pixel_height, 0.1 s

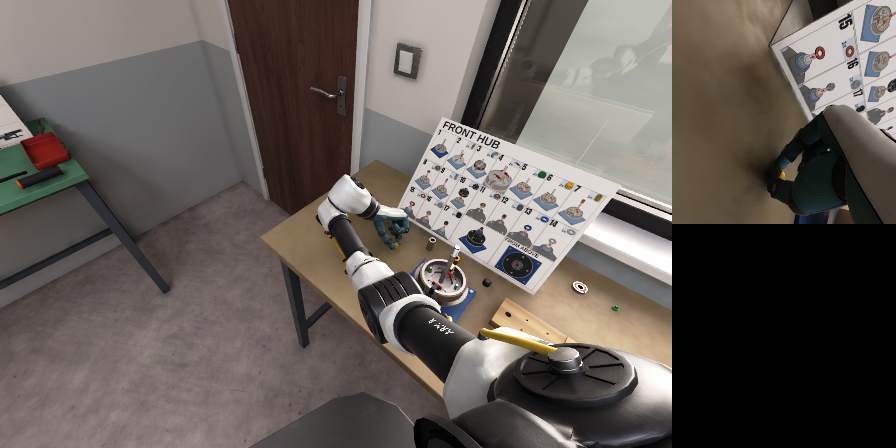R 167 638 529, 32 85 -42, 79 1 61, 1, tips 15 35 125, 16 60 126, 7 43 71, -10 40 63, -21 39 57. Base. Head -27 46. Camera 653, 0 73 68, 100 0 0

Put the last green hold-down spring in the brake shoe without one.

R394242014500500500499t500506498i501494498m500500499r500501499l500501498 B500500500
